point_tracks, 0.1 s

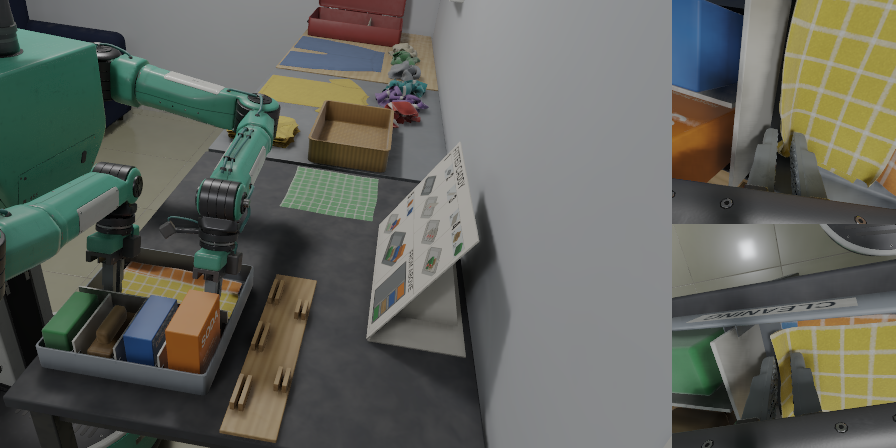R -424 127 991, -13 96 25, 9 -24 97, 13. L -233 157 976, -14 96 22, 9 -21 97, 13. Base. Camera 1523, 11 -84 -53
0: (113.4, 229.3, 0.961)
1: (107.3, 292.9, 0.975)
2: (116.0, 286.5, 1.007)
10: (216.3, 245.8, 0.949)
11: (213.2, 304.0, 0.992)
12: (207.6, 310.5, 0.960)
base: (0.000, 0.000, 0.000)

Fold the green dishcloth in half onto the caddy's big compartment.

0: (112.9, 221.9, 0.954)
1: (106.6, 286.1, 0.968)
2: (115.5, 279.9, 1.000)
10: (216.4, 238.6, 0.942)
11: (213.3, 297.4, 0.985)
12: (207.7, 303.7, 0.953)
